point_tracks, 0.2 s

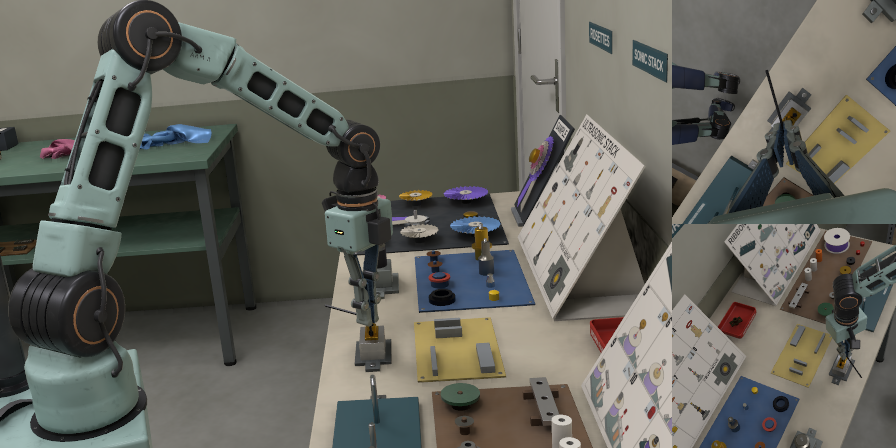R 50 143 1370, 9 95 31, 66 -29 69, 3. Base. Camera 646, -10 -94 -31
0: (360.0, 241.4, 1.332)
1: (361.4, 313.5, 1.362)
2: (370.4, 308.4, 1.378)
base: (0.000, 0.000, 0.000)

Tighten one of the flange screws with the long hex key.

0: (360.8, 241.3, 1.333)
1: (361.4, 312.1, 1.367)
2: (372.8, 309.3, 1.373)
